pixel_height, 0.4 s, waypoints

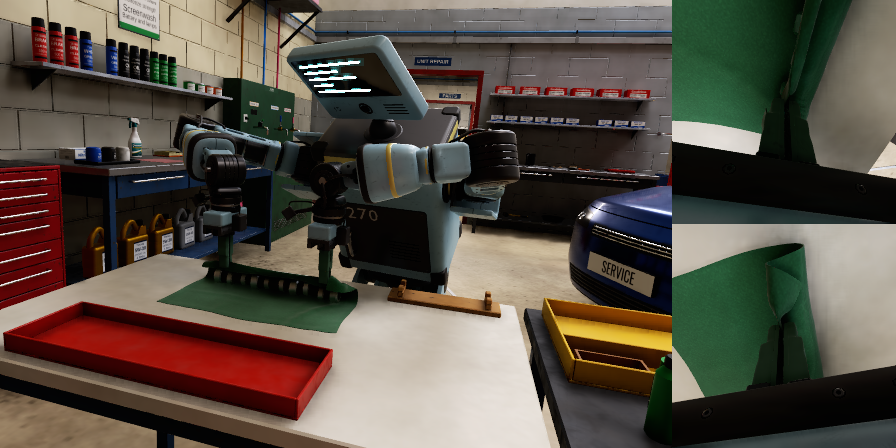R -234 296 1014, 1 100 1, 31 -1 95, 2. L -6 295 938, 0 100 1, 31 -1 95, 2. Base. Camera 354, 1 19 98, 100 -6 0

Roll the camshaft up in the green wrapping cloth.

R218272036500500500498 L319289037500500500498 B500500500
